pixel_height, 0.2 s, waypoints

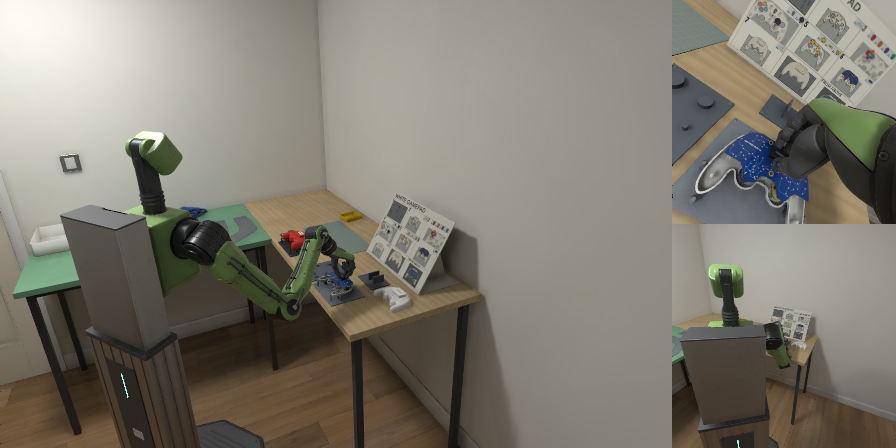R -7 833 1506, 0 100 -1, 91 0 42, 11, tips 15 33 124, 24 59 125, 7 59 125, -10 42 56. Base. Camera 892, -2 38 92, 100 4 0

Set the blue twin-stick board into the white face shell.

R342276051500500500489t501517494i498492497m499492496r500500501 B500500500
